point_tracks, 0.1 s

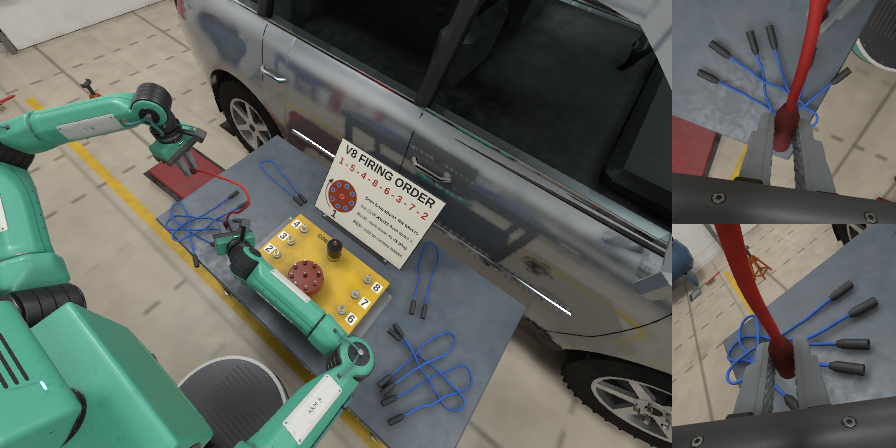R -353 5 970, -53 -49 69, 84 -17 52, 15. L -409 -153 849, 0 54 84, -43 76 -49, 15. Base. Camera 1023, 6 -53 -85
0: (236.0, 245.1, 0.888)
1: (218.8, 225.7, 0.961)
2: (230.2, 223.8, 0.979)
10: (169.5, 134.9, 0.749)
11: (184.7, 172.8, 0.841)
12: (193.2, 164.4, 0.858)
base: (0.000, 0.000, 0.000)

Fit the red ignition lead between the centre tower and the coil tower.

0: (247.5, 243.3, 0.869)
1: (231.2, 224.5, 0.948)
2: (237.6, 223.1, 0.958)
10: (178.5, 146.7, 0.755)
11: (198.7, 182.2, 0.848)
12: (203.1, 177.1, 0.858)
